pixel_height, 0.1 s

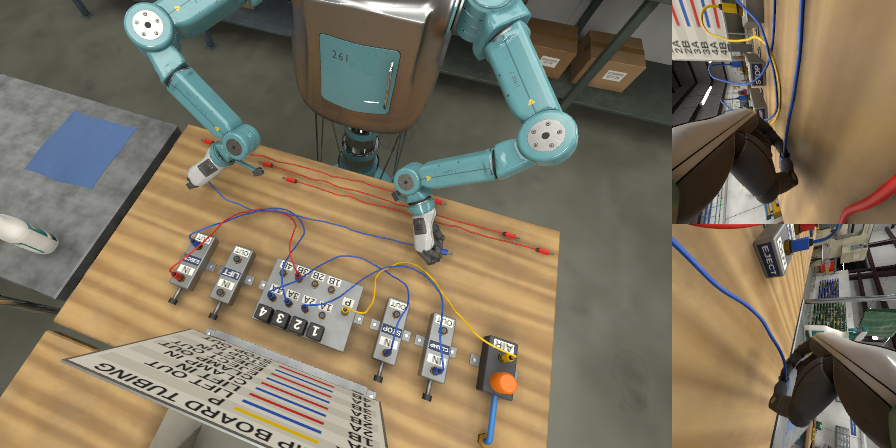R -380 758 499, -47 75 47, -72 -1 -70, 3, tips 18 34 106, 20 58 107, 7 46 62. L 277 800 282, 71 67 -22, 30 0 96, 2, tips 16 -34 107, 18 -58 108, 6 -45 63. Base. Camera 806, 0 91 42, 100 0 0

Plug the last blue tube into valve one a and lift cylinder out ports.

R198173085483502486497t501511494i501491495m500500500 L441250030499497505498t503482488i504517488m500500500 B500500500
